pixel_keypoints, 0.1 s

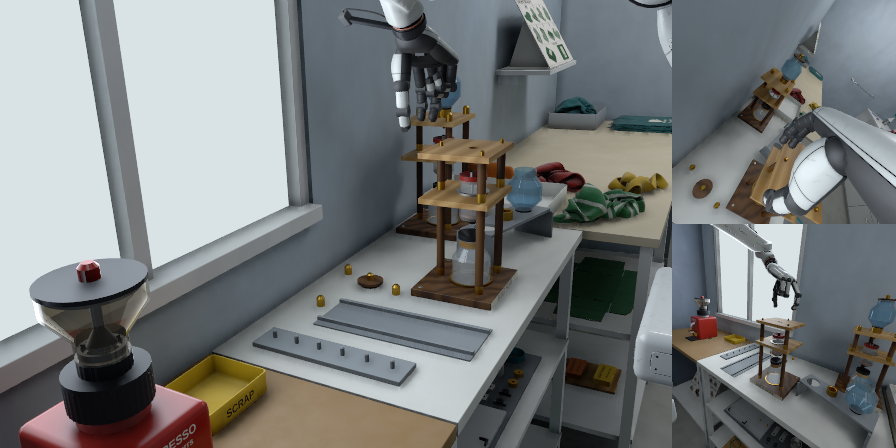R 166 -222 1315, 5 94 33, 50 -31 81, 91, tips 21 13 176, 34 122 178, 9 127 178, -14 57 94, -31 55 85. Base. Camera 593, -5 -95 -31

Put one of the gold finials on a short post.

R560271489553366496570354484t500511500i500487500m500488500r500500501l501500500
